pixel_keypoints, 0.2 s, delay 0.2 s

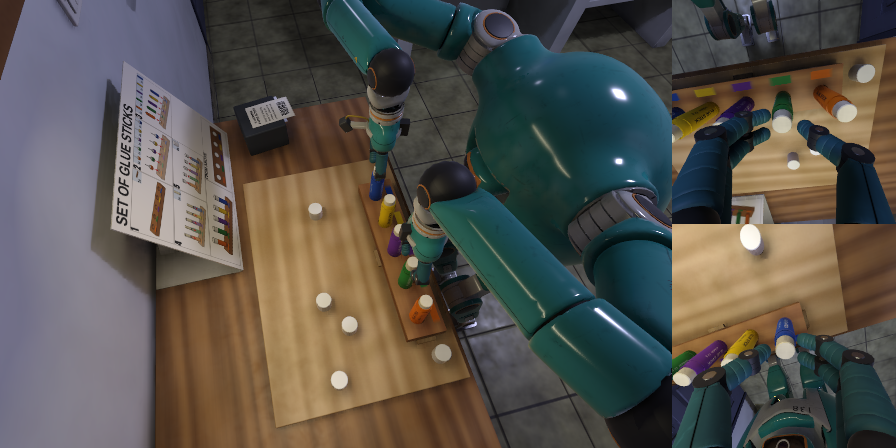R 91 -123 790, 1 49 87, 5 -87 49, 29, tips 0 -23 145, 12 22 146, -12 23 146. L 143 69 683, 0 48 87, 3 87 -48, 29, tips 0 23 145, 12 -22 146, -12 -23 146. Base. Camera 780, -1 -49 -87

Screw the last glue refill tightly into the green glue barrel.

R548352499541424502542402497t500504500i500496500m500496500 L590510499577570503575540496t500495500i500505500m500504500
